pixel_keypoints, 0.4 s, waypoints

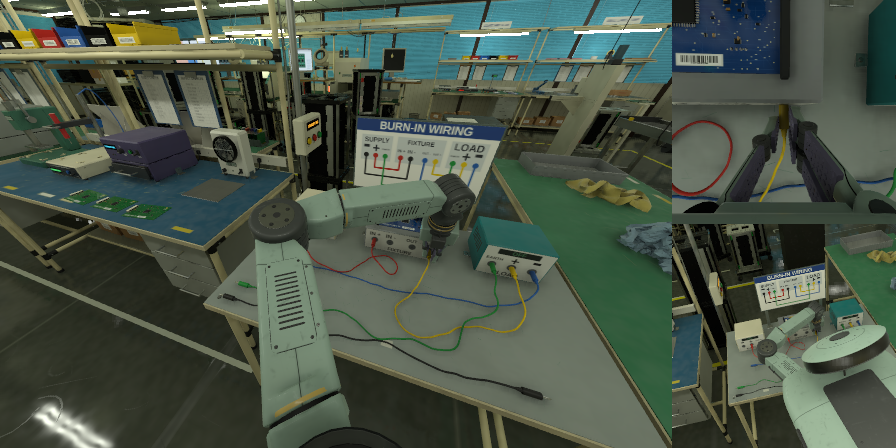R 281 87 671, 14 61 78, 95 15 -29, 12. Base. Camera 519, 0 -81 -58

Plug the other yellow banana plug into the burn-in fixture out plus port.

R601508498583540503601544497 B500500500
